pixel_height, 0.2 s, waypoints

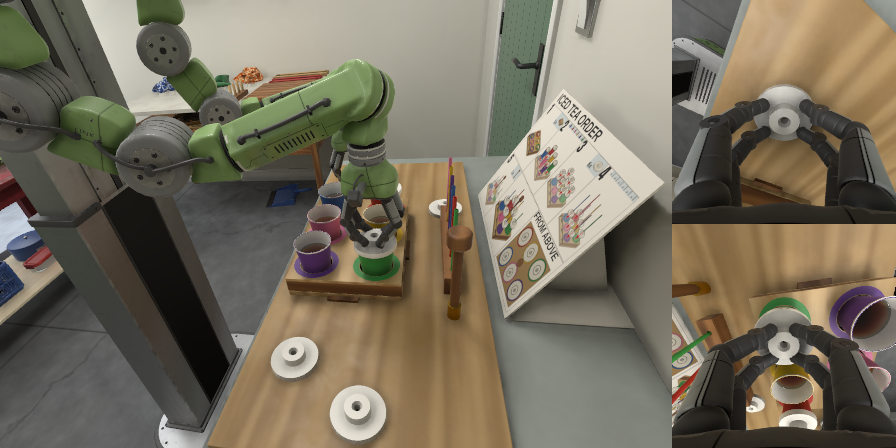R 21 396 546, 1 100 0, -95 1 31, 12, tips 18 -14 146, 18 14 145, -18 14 145, -18 -14 145. L -12 487 968, 0 100 0, 95 0 32, 32, tips 19 24 147, 18 -24 147, -18 -24 147, -18 24 146. Base. Camera 524, -7 55 83, 99 12 0

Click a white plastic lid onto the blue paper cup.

R373240113500500501488t500502499i501495499m501494499r501505499 L352176036500500500499t500500500i500500499m500500500r500500500 B500500500
